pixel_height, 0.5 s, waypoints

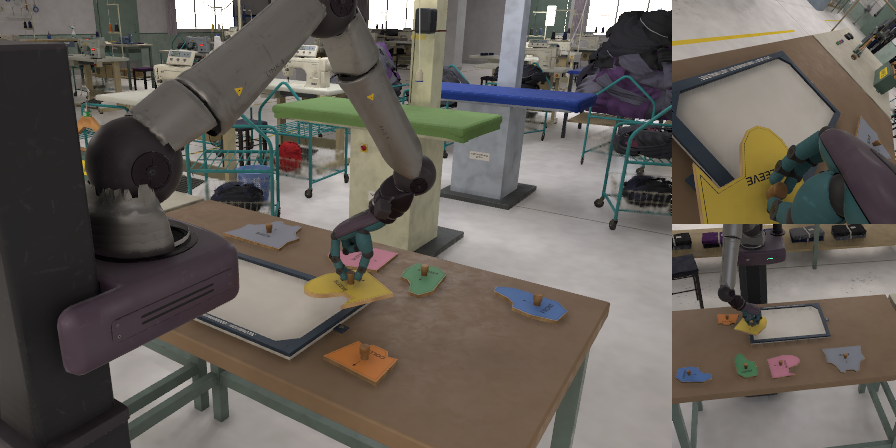R 34 471 1040, 0 100 0, -93 0 36, 10, tips 15 31 124, 24 57 126, 5 56 125, -10 42 57, -21 39 53. Base. Camera 554, 0 33 94, 100 -1 0

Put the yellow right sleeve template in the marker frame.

R317271068499441500490t501511497i499494498m500496498r500500499l501500500 B500500500
